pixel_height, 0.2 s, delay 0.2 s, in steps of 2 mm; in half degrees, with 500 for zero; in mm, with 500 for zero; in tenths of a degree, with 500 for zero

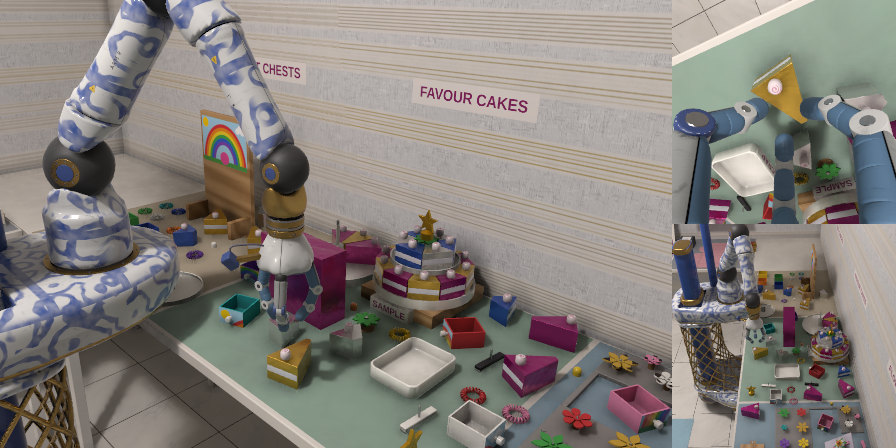R -72 491 849, 0 100 0, 10 0 99, 32, tips 0 -24 146, 21 12 147, -20 12 146. Base. Camera 1391, 1 36 93, 100 -2 0

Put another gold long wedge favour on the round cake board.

R284323445499500500499t500500500i500500500m500500500 B500500500
